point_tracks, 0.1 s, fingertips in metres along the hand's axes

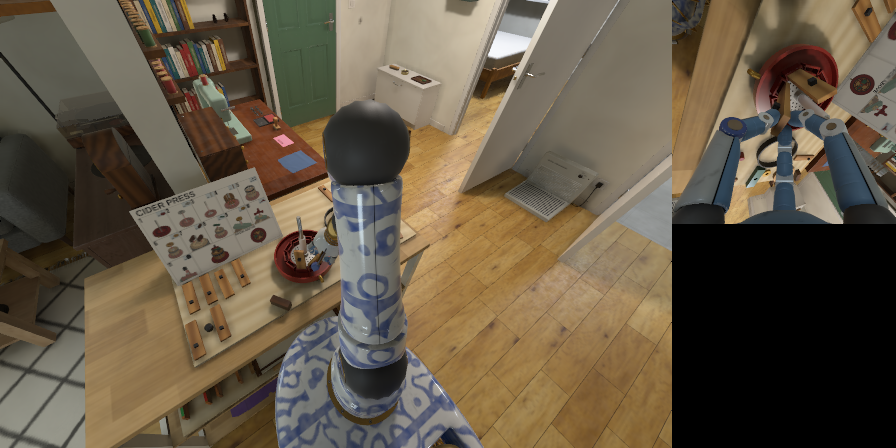R -51 93 813, -31 41 86, -51 -83 21, 10, tips 0 -13 148, 10 7 147, -11 7 147. Base. Camera 854, 0 -66 -75
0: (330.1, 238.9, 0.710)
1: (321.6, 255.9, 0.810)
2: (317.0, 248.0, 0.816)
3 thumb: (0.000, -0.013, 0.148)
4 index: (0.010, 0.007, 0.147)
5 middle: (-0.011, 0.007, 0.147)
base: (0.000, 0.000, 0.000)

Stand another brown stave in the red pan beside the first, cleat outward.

0: (330.2, 239.8, 0.714)
1: (320.9, 255.2, 0.816)
2: (317.8, 249.9, 0.820)
3 thumb: (0.000, -0.001, 0.141)
4 index: (0.006, -0.001, 0.143)
5 middle: (-0.006, -0.001, 0.143)
